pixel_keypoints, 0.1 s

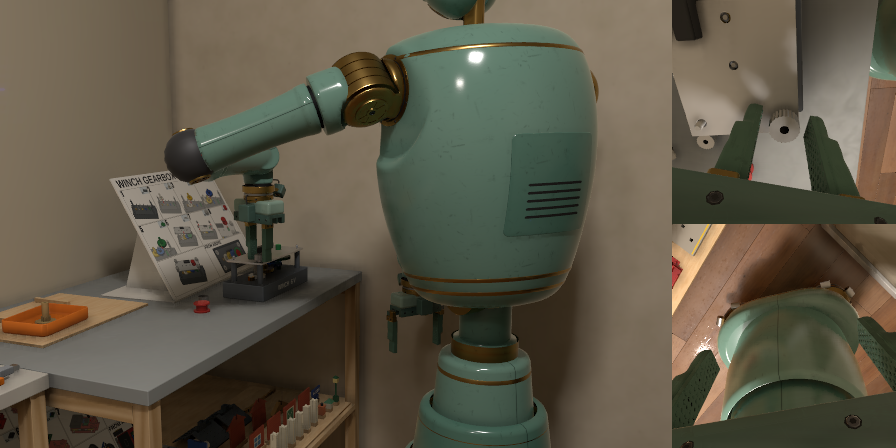R 182 273 1626, 0 99 15, 88 -8 47, 110. L -165 67 1531, 0 99 15, 76 10 -64, 35. Base. Camera 1202, 0 -99 -15

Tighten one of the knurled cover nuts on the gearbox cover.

R578600500 L422463500432547500415542500 B500500500
